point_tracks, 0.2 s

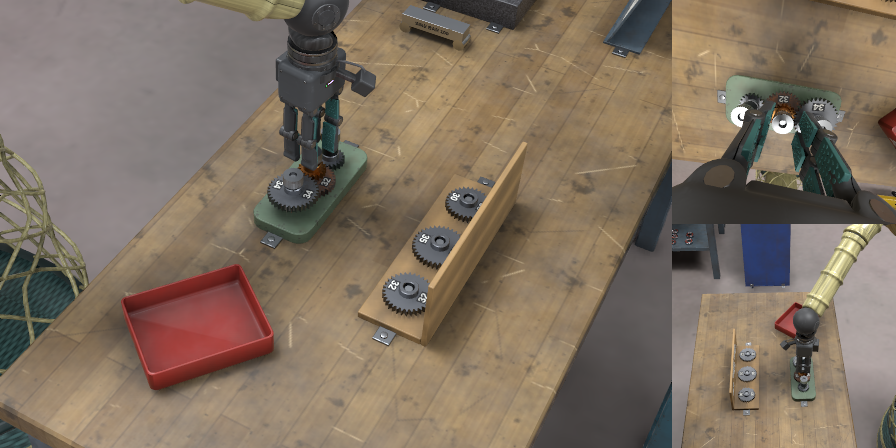R -34 -111 1423, -3 70 71, -59 57 -58, 34. Base. Camera 1042, 2 -69 -72
0: (311.1, 72.1, 1.337)
1: (321.9, 132.1, 1.438)
2: (298.1, 152.8, 1.407)
base: (0.000, 0.000, 0.000)

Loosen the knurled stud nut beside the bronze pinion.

0: (310.7, 72.3, 1.335)
1: (328.4, 137.5, 1.429)
2: (291.8, 147.5, 1.413)
